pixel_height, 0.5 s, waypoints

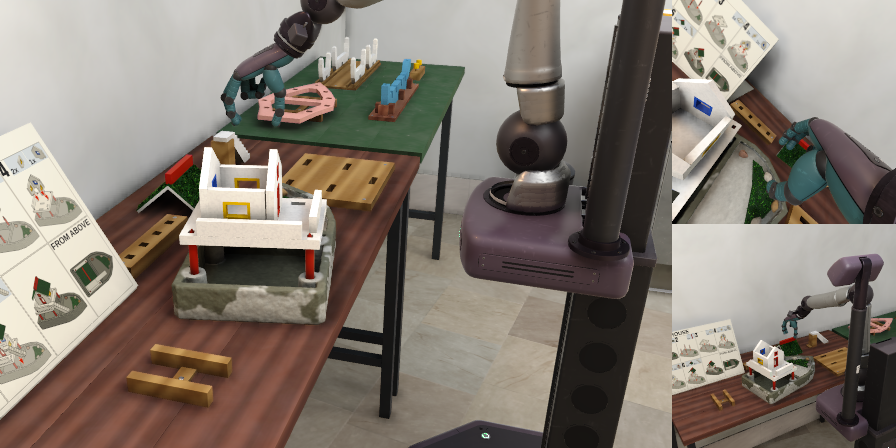R -139 382 1243, -3 100 1, -100 -3 9, 56, tips 15 11 124, 24 82 125, 7 82 125, -10 40 66, -22 39 59. Camera 635, 0 43 90, 100 -1 0

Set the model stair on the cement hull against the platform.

R240115195499510499501i500500500m500500500r500500500l500500500
